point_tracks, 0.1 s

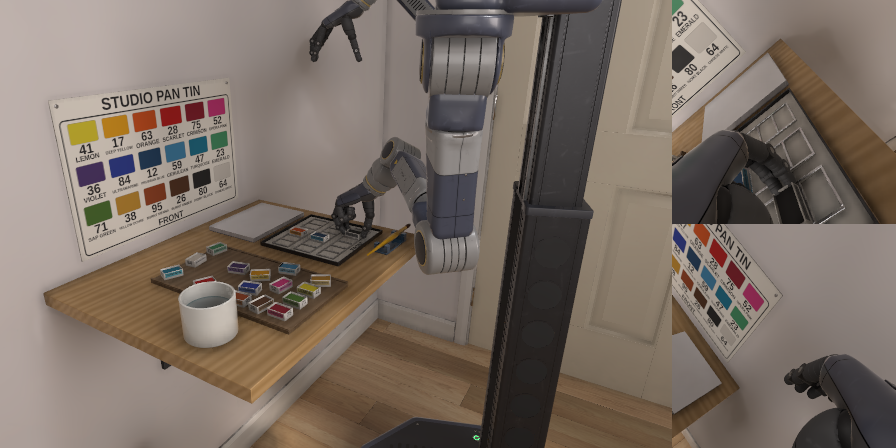R 1 -433 1302, 0 93 37, -98 -7 17, 96, tips 15 -12 123, 21 106 124, 4 106 125, -13 107 122, -28 104 102. L 45 15 1226, -2 92 39, 85 22 -47, 34, tips 14 -21 124, 23 -70 125, 6 -70 125, -10 -42 56, -22 -42 51. Base. Camera 495, 0 -93 -37
0: (335.2, 5.5, 1.257)
1: (357.5, 56.2, 1.292)
2: (313.4, 55.7, 1.312)
3: (0.015, -0.012, 0.123)
4: (0.021, 0.106, 0.124)
5: (0.004, 0.106, 0.125)
6: (-0.013, 0.107, 0.122)
7: (-0.028, 0.104, 0.102)
10: (355.3, 182.2, 1.179)
11: (363.1, 231.6, 1.213)
12: (343.8, 226.6, 1.239)
13: (0.014, -0.021, 0.124)
14: (0.023, -0.070, 0.125)
15: (0.006, -0.070, 0.125)
16: (-0.010, -0.042, 0.056)
17: (-0.022, -0.042, 0.051)
base: (0.000, 0.000, 0.000)

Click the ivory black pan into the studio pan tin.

0: (334.9, 5.7, 1.258)
1: (357.2, 56.3, 1.293)
2: (313.1, 55.9, 1.313)
10: (354.9, 186.8, 1.184)
11: (360.2, 235.2, 1.220)
12: (346.4, 231.7, 1.239)
13: (0.017, -0.050, 0.116)
14: (0.022, -0.055, 0.121)
15: (0.006, -0.058, 0.121)
16: (-0.011, -0.042, 0.057)
17: (-0.021, -0.041, 0.052)
